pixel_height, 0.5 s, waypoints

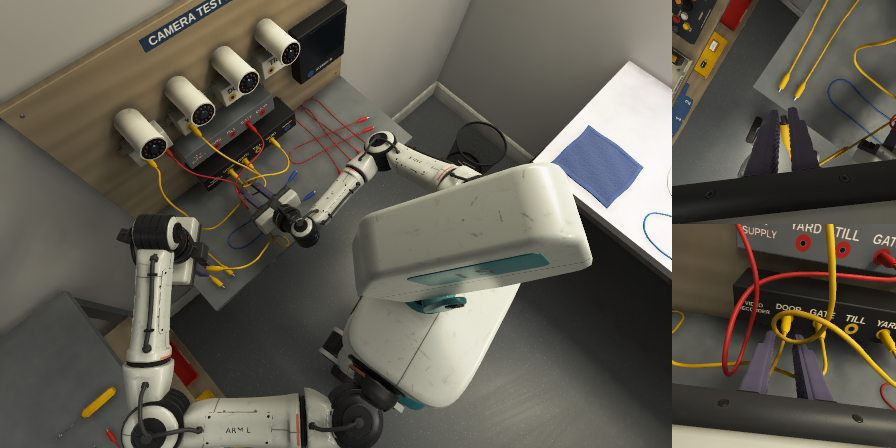R -218 949 457, -68 34 65, 69 0 73, 24. L -271 842 194, 0 100 0, 1 0 100, 12. Base. Camera 1038, 4 94 34, 100 -4 0

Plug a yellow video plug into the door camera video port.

R270207107500442500500 L203267197500500500488
